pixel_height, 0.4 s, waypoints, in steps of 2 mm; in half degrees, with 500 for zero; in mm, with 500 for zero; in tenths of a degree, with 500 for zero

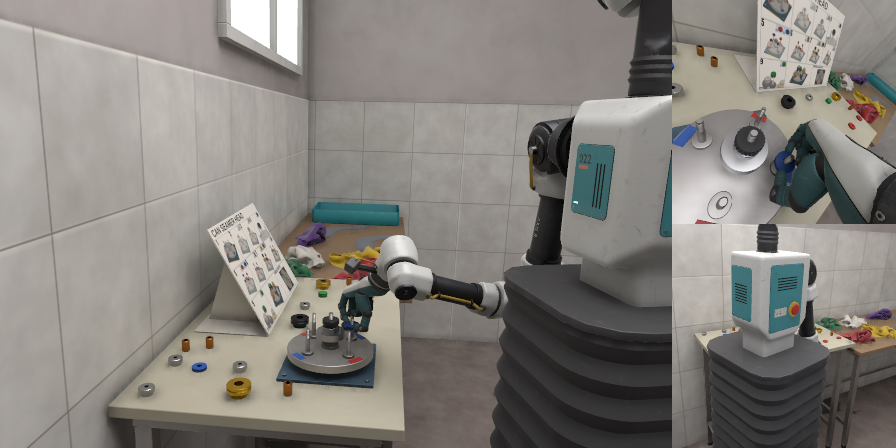R 46 463 1087, -13 99 -8, -50 0 86, 15, tips 17 26 106, 17 68 107, 6 44 65, -10 41 58, -22 41 52. Base. Camera 1379, 0 20 98, 100 -2 0

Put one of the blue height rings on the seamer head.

R350335449500500500485t500503499i500496499m500500500r500500500l501499501
